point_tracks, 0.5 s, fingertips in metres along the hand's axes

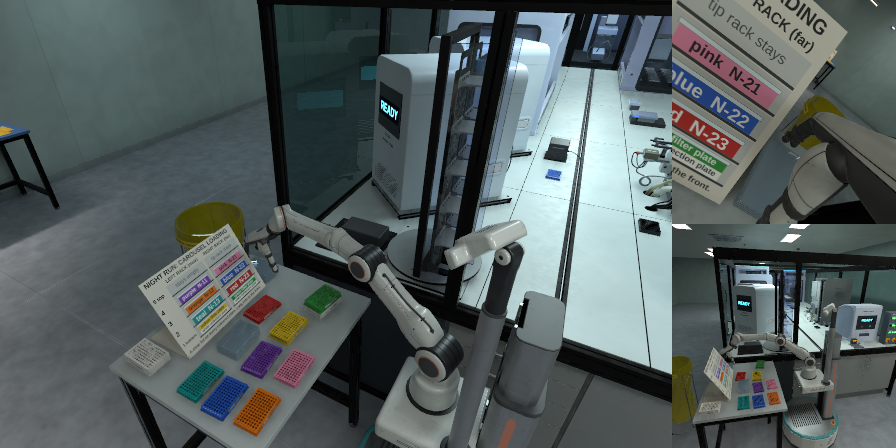R -325 166 1699, 0 85 53, -87 -26 42, 136, tips 21 -14 176, 34 145 178, 9 147 178, -14 57 94, -30 55 85. Base. Camera 1094, -1 -85 -53
0: (255.6, 238.6, 1.635)
1: (273.4, 267.6, 1.666)
2: (244.5, 256.5, 1.732)
3 thumb: (0.021, -0.014, 0.176)
4 index: (0.034, 0.145, 0.178)
5 middle: (0.009, 0.147, 0.178)
6 ring: (-0.014, 0.057, 0.094)
7 little: (-0.030, 0.055, 0.085)
base: (0.000, 0.000, 0.000)

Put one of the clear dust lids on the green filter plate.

0: (256.0, 240.3, 1.640)
1: (273.6, 269.2, 1.671)
2: (244.9, 258.0, 1.737)
4 index: (0.034, 0.146, 0.178)
7 little: (-0.030, 0.056, 0.084)
